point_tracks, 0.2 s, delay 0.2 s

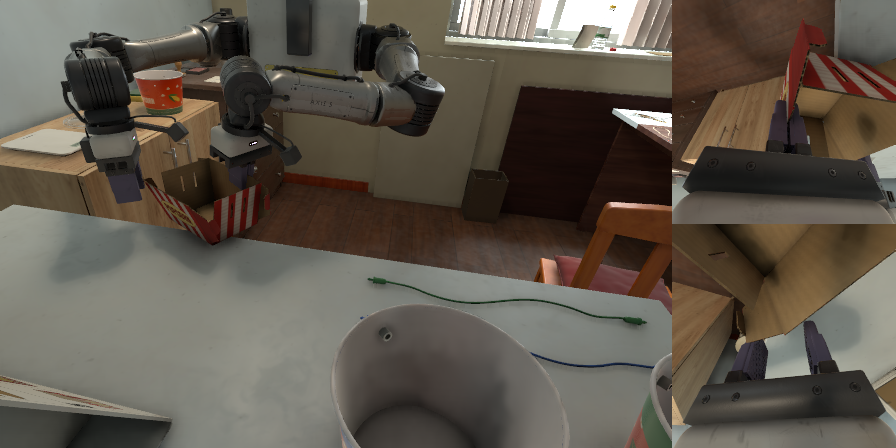R -356 -61 671, 2 88 47, 33 44 -84, 45. L -176 -83 711, -20 76 62, -63 39 -68, 1. Base. Camera 1250, 5 -85 -52
0: (108.3, 117.9, 0.614)
1: (131.1, 181.2, 0.698)
2: (126.6, 195.1, 0.644)
10: (242.7, 116.9, 0.637)
11: (234.7, 179.3, 0.704)
12: (243.6, 175.9, 0.718)
base: (0.000, 0.000, 0.000)

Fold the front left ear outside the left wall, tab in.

0: (130.7, 114.6, 0.638)
1: (150.7, 176.3, 0.722)
2: (146.8, 189.3, 0.667)
10: (243.0, 117.1, 0.637)
11: (234.5, 179.4, 0.704)
12: (243.5, 176.0, 0.718)
